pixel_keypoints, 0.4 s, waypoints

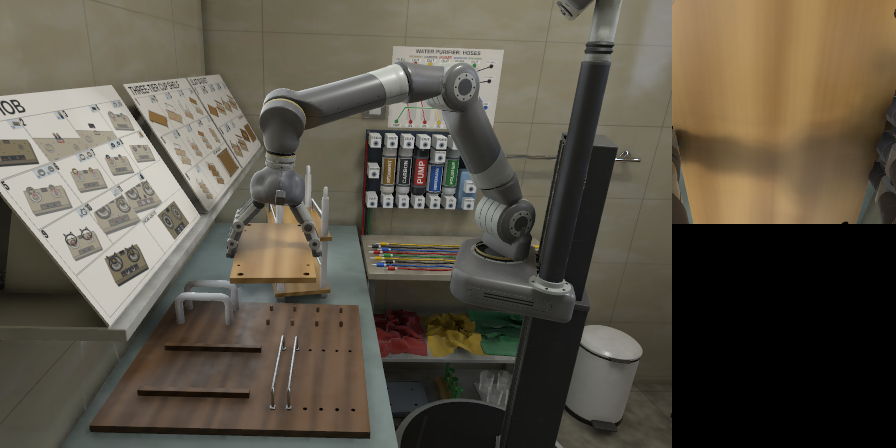R -136 47 983, -12 93 34, -99 -7 -15, 152, tips 0 -94 175, 30 86 178, 0 86 177, -30 86 178. Camera 647, 3 -94 -33

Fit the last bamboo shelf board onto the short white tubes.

R461368561492449561422443559t500531510i500483504m500484504r500483504
